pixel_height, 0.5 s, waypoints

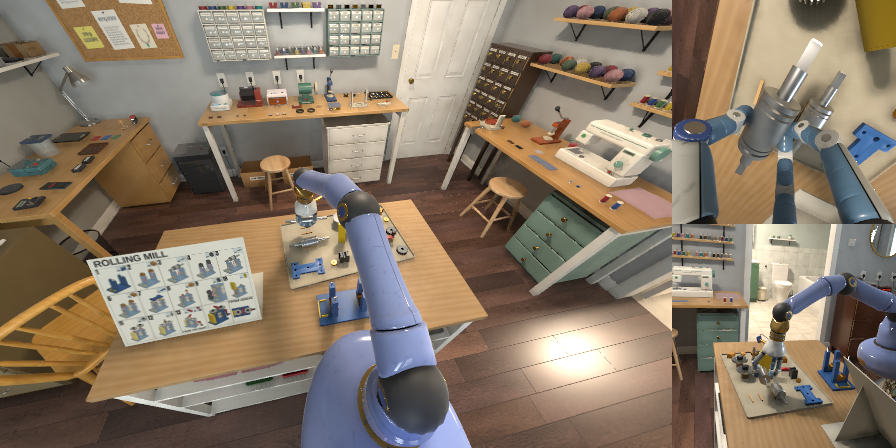R -124 685 670, -6 99 13, 17 14 -98, 24, tips 0 -47 146, 5 5 146, -5 5 146. Base. Camera 784, 0 72 70, 100 0 0

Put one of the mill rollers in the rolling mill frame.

R310225125494542503507t500526493i473483476m527483476 B500500500
